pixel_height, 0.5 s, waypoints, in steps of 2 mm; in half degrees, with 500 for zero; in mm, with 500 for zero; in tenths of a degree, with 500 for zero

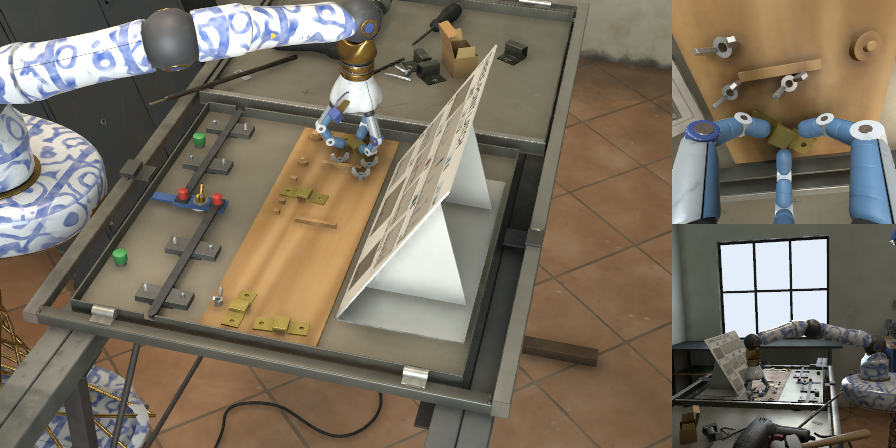R 48 1111 1690, 0 100 0, -59 0 81, 34, tips 0 -25 133, 22 13 132, -22 13 132. Base. Camera 2024, 1 61 80, 100 -1 0

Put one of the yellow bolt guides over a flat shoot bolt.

R354145457500500500490t500505500i494496500m504498500
